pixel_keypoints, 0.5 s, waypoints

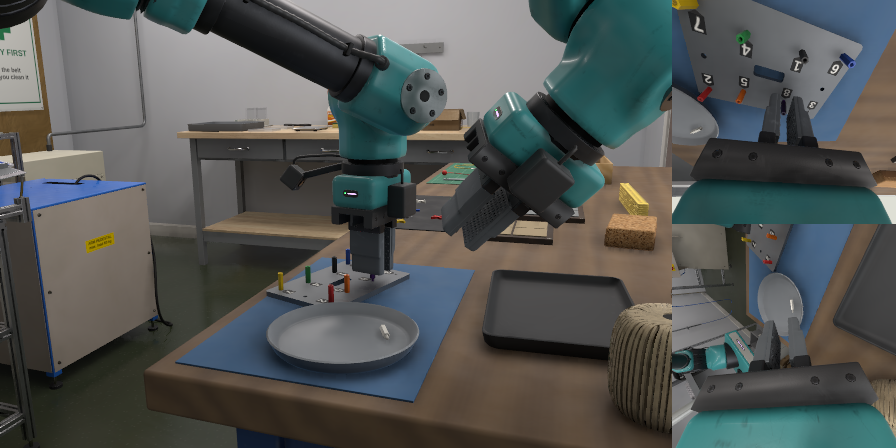R 112 -2 503, -59 65 47, 80 55 24, 14. L 43 43 683, 1 98 22, 54 -19 82, 12. Camera 224, -2 -98 -22

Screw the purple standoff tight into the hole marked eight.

R737342502613478500642511501 L536399499534547500538557499
